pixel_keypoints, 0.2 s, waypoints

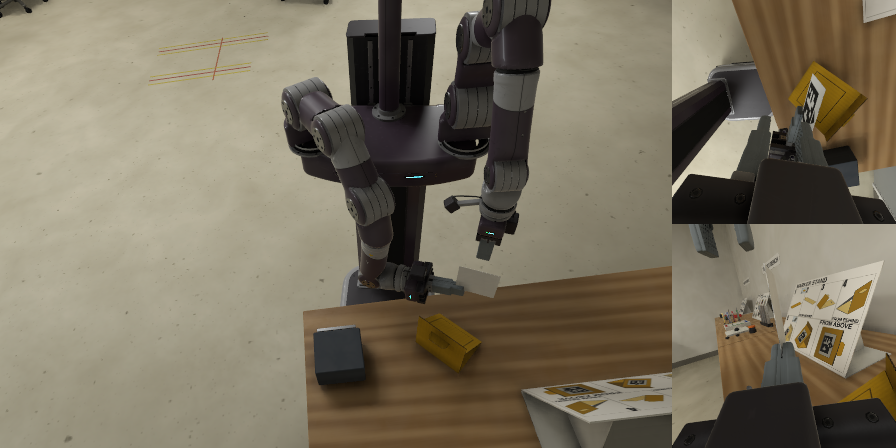R 296 156 1035, 90 12 -43, -37 72 -59, 0. L 331 53 953, 9 65 75, -37 73 -58, 30. Base. Camera 1075, -9 -66 -75

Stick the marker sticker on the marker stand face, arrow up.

R573582500 L655496486643561489647537485 B500500500
